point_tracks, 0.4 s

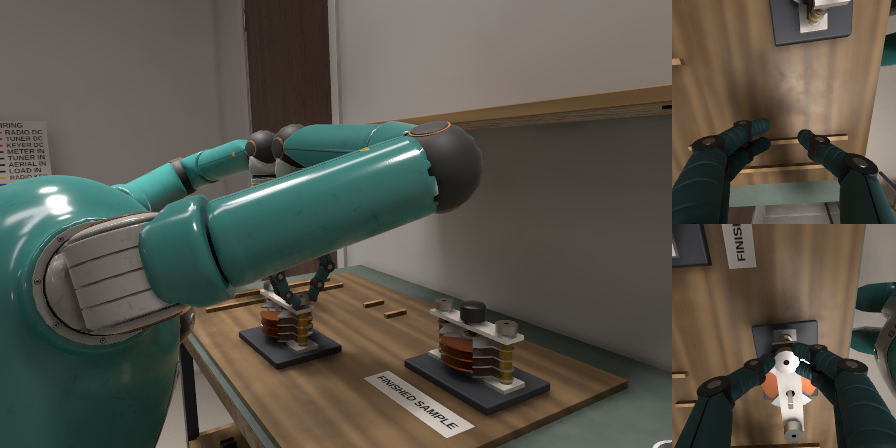R -54 113 785, 3 99 15, -87 10 -47, 18, tips 0 -17 145, 12 16 146, -12 19 147. L -140 76 1030, 4 99 16, -93 9 -36, 29, tips 0 24 146, 12 -23 147, -12 -22 147. Base. Camera 346, -4 -99 -15
0: (298.2, 219.7, 0.767)
1: (312.0, 290.9, 0.794)
2: (290.9, 294.8, 0.776)
3: (0.000, -0.017, 0.145)
4: (0.012, 0.016, 0.146)
5: (-0.012, 0.019, 0.147)
10: (266.1, 202.5, 1.012)
11: (258.0, 259.9, 1.022)
12: (280.6, 257.2, 1.039)
13: (0.000, 0.024, 0.146)
14: (0.012, -0.023, 0.147)
15: (-0.012, -0.022, 0.147)
base: (0.000, 0.000, 0.000)

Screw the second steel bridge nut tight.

0: (297.3, 219.2, 0.768)
1: (307.0, 293.0, 0.781)
2: (294.7, 291.5, 0.791)
3: (0.000, -0.010, 0.142)
4: (0.012, 0.010, 0.144)
5: (-0.012, 0.010, 0.144)
10: (265.9, 202.7, 1.012)
11: (257.8, 260.0, 1.022)
12: (280.4, 257.3, 1.040)
15: (-0.012, -0.023, 0.147)
